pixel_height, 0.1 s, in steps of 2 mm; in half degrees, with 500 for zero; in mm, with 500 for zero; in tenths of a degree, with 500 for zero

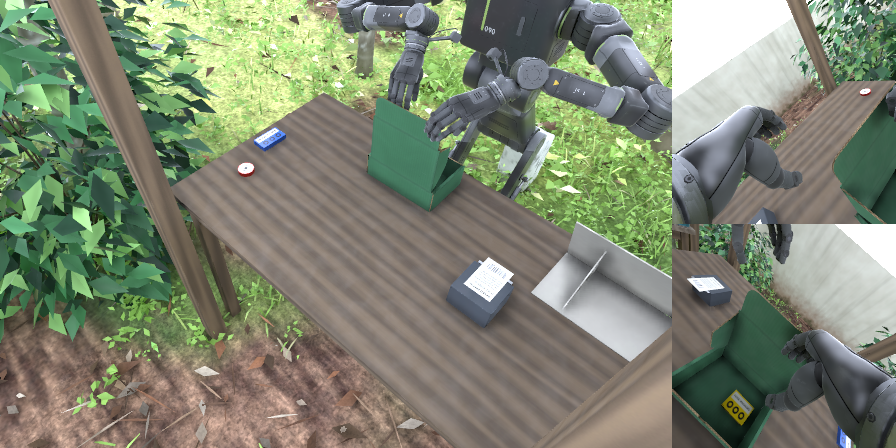R 204 820 1117, 3 99 -16, -45 -13 -89, 69, tips 15 4 125, 21 88 126, 4 89 125, -12 89 122, -28 91 109. L 257 744 904, -37 93 0, 87 35 34, 72, tips 15 -3 124, 21 -90 125, 4 -90 125, -12 -91 122, -27 -93 108. Base. Camera 1898, -1 77 64, 100 1 0

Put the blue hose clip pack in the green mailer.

R404088562492487499501t500500500i500500500m500500500r500500500l500501499 L443130577t500500500i500500500m500500500r500500500l499501500 B500500500
